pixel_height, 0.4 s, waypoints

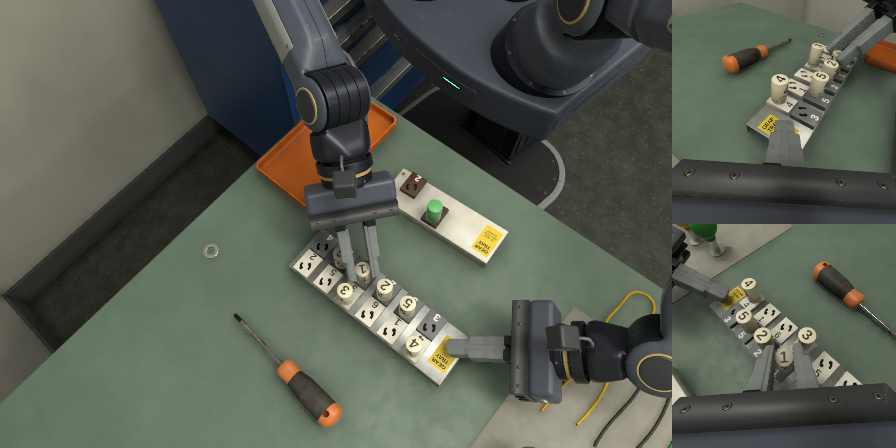R -10 671 244, 12 71 -69, -98 0 -18, 20. L 108 701 144, -87 48 14, 16 1 99, 0. Camera 737, -6 91 42, 100 7 0

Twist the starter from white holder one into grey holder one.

R362268065501537500480 L457349027500500497501
